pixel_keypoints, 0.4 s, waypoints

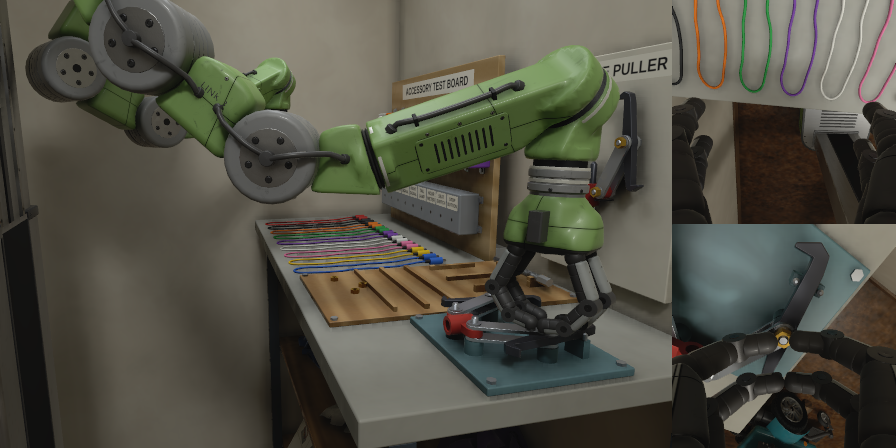R 225 117 556, -4 99 14, 73 12 -67, 8, tips 18 -12 130, 18 12 131, -18 7 129, -18 -8 129. L -136 -80 1205, 1 98 18, 31 17 -94, 126, tips 18 74 147, 18 -74 147, -18 -74 147, -18 74 147. Base. Camera 259, -1 -98 -18

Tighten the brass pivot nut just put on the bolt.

R718497499694658491726665500t500498500i500501500m500503500r500497500 L440371500 B500500500
